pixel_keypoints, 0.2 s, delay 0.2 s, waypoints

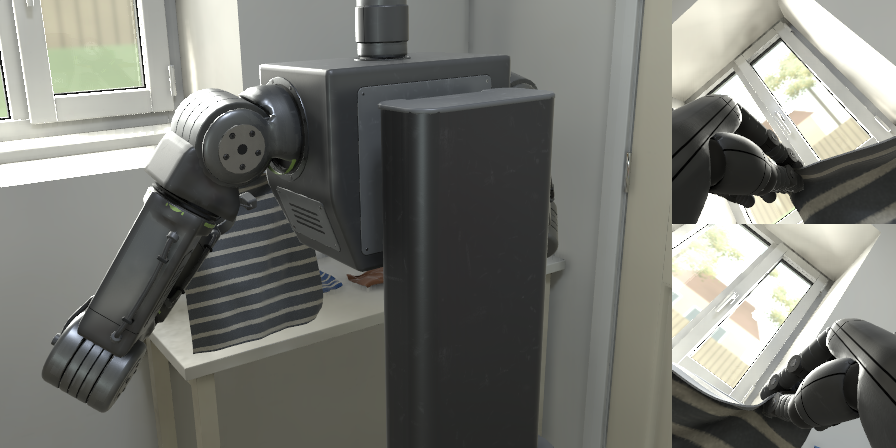R -83 -133 1340, -61 19 77, -28 -96 1, 0, tips 13 34 105, 20 41 105, 4 41 106, -11 39 102, -23 40 92. L -260 -97 1235, -37 13 92, 19 98 -7, 0, tips 12 -36 105, 18 -44 106, 2 -39 106, -11 -38 102, -24 -40 92. Base. Camera 1420, -3 -96 -29

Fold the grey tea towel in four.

R495363494458397495455382495t502524489i496487494m500492496r500500500l500500500 L364389494350422495348404495t504474489i499516493m502506497r500500500l500500500
